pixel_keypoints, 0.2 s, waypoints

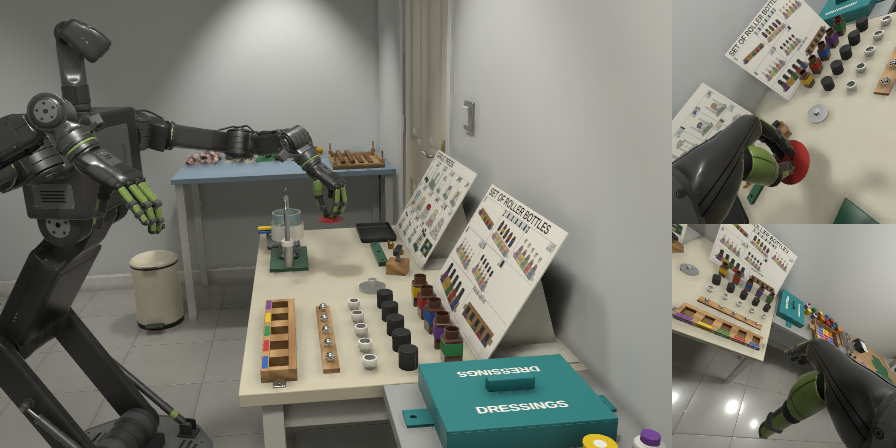R -370 -1 1077, 3 96 28, 98 3 -18, 96, tips 15 -12 123, 21 106 124, 4 106 125, -13 107 122, -28 104 102. L -17 -30 1649, 4 96 28, -90 -9 42, 4, tips 16 -37 124, 24 -54 125, 6 -58 126, -10 -40 58, -21 -40 52. Base. Camera 597, -3 -96 -28

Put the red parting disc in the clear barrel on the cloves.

R284398500263497500323499500t500500500 L473401517473464516478465518t500489496i499505498m500508497r499499499l500500500 B500500500
